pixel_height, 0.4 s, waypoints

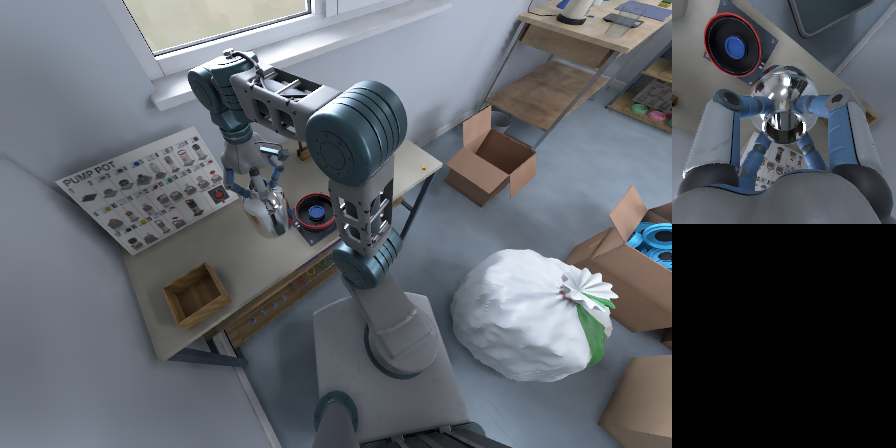R -203 478 422, 0 100 -1, -88 -1 -47, 50, tips 0 -33 157, 35 0 157, 0 35 158, -35 0 157. Base. Camera 788, 0 84 54, 100 0 0

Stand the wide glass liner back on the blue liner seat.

R302163302501470500485t500517493i473500488m500473488r527500488 B500500500
